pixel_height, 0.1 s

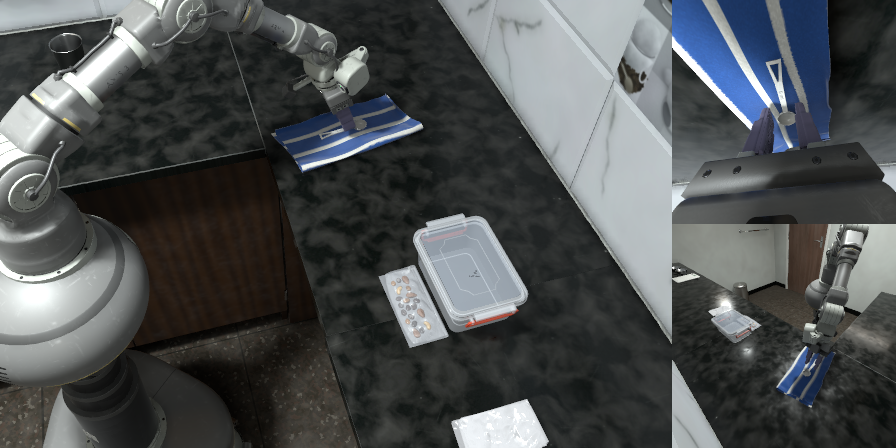R 34 1040 1164, 29 95 10, -34 0 94, 32. Camera 1082, 1 77 64, 100 -1 0

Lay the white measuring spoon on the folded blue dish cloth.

R338106086500500500528
